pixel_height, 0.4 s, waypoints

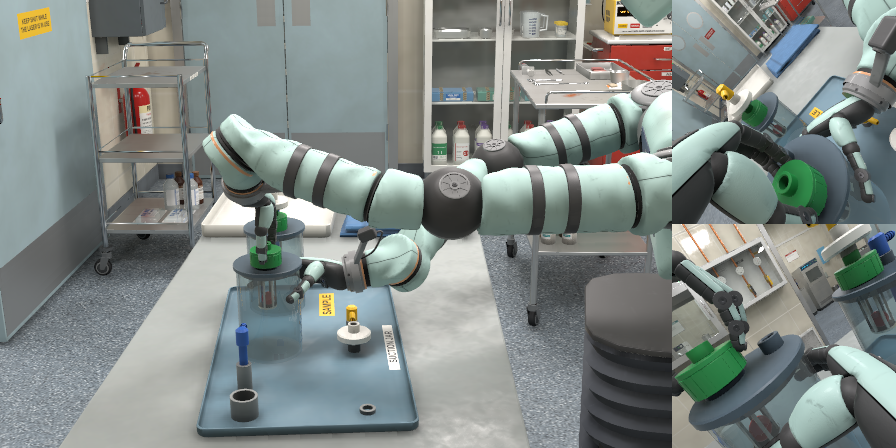R -107 514 1287, -75 21 -63, -64 0 77, 81, tips 13 -9 104, 18 95 100, 4 95 102. L -113 443 1268, 2 100 1, -6 1 -100, 39, tips 12 -13 104, 18 -64 105, 3 -64 105. Base. Camera 620, -1 30 95, 100 2 0

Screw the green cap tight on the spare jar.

R272288106500500500496t500518503i500493502m500490502 L266249177499506501486t501481496i499515497m500507498 B500500500
